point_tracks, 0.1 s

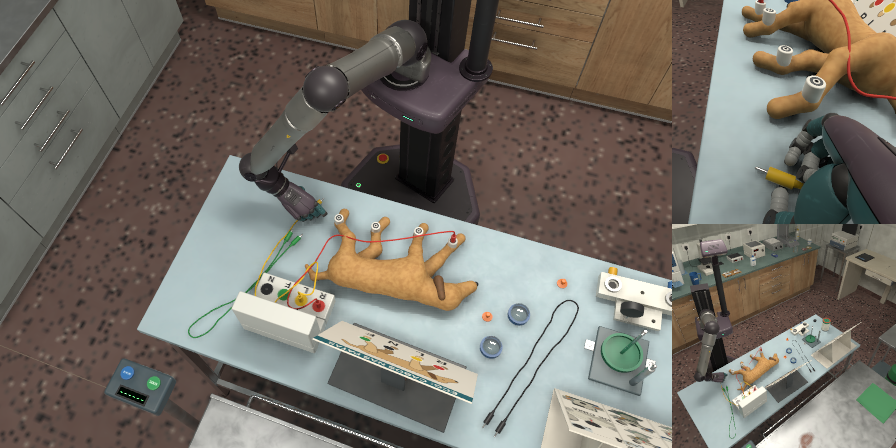R -54 -51 1792, 37 18 91, 66 64 -39, 14, tips 17 27 106, 18 67 108, 7 43 74, -10 40 66, -21 39 59. Camera 1547, -7 -47 -88
0: (298.2, 195.8, 1.682)
1: (312.2, 201.2, 1.798)
2: (319.9, 208.6, 1.785)
3: (0.017, 0.027, 0.106)
4: (0.018, 0.067, 0.108)
5: (0.007, 0.043, 0.074)
6: (-0.010, 0.040, 0.066)
7: (-0.021, 0.039, 0.059)

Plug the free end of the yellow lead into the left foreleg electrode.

0: (298.9, 196.6, 1.687)
1: (312.8, 202.1, 1.803)
2: (320.4, 209.3, 1.790)
6: (-0.010, 0.040, 0.065)
7: (-0.021, 0.040, 0.059)
